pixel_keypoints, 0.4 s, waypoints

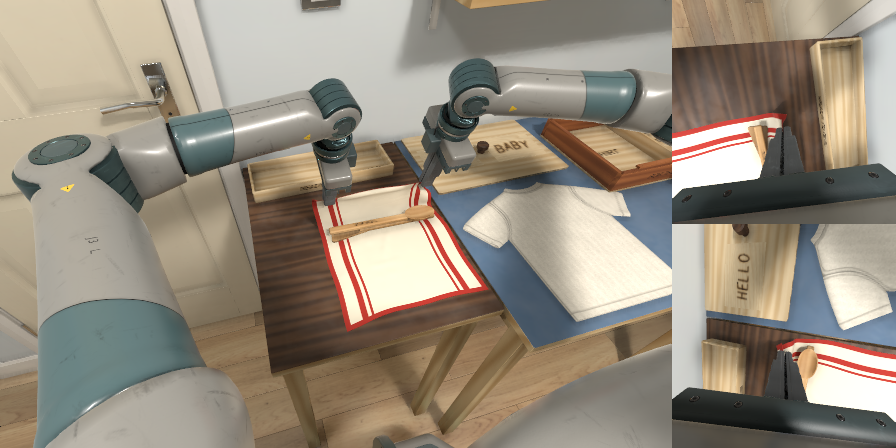R 205 -101 788, -6 45 89, 23 88 -42, 1. L -16 -56 757, -4 45 89, -23 -87 43, 2. Base. Camera 598, -2 -68 -73

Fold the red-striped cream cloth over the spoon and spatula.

R625437440599465456601474463 L504470436497493452499502460 B500500500
